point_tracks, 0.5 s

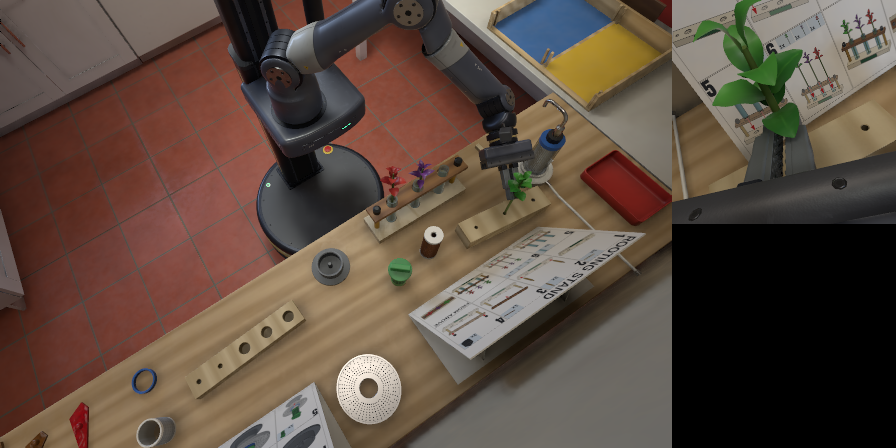R 426 -71 948, 20 98 2, -98 20 3, 6. Base. Camera 1815, -10 -40 -91
0: (502.8, 144.2, 0.945)
1: (517.8, 192.2, 0.947)
2: (507.0, 194.4, 0.948)
base: (0.000, 0.000, 0.000)

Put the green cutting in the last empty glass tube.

0: (504.9, 139.8, 0.929)
1: (520.3, 188.7, 0.932)
2: (508.9, 191.0, 0.933)
